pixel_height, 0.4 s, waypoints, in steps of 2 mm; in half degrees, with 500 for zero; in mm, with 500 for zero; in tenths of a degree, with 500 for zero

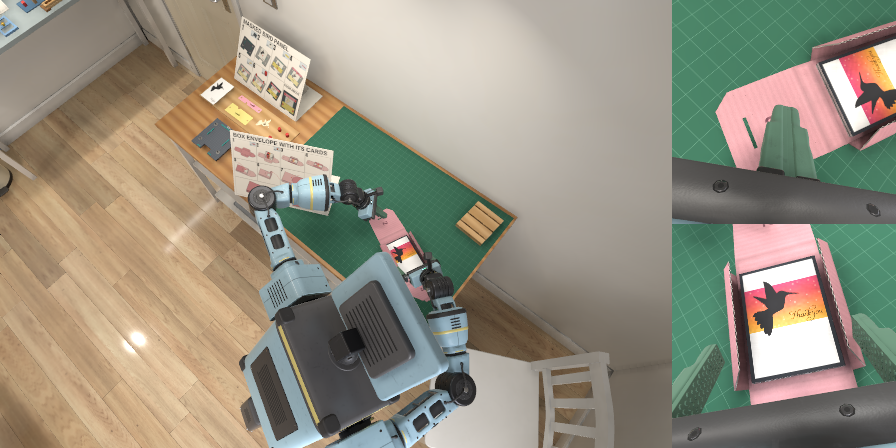R 197 1500 490, -29 71 65, 91 -1 42, 110. L 96 1495 687, 63 77 -11, -14 -2 -99, 0. Base. Camera 2399, -6 91 40, 100 6 0

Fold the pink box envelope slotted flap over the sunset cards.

R412262449 L376207452502451505501 B500500500
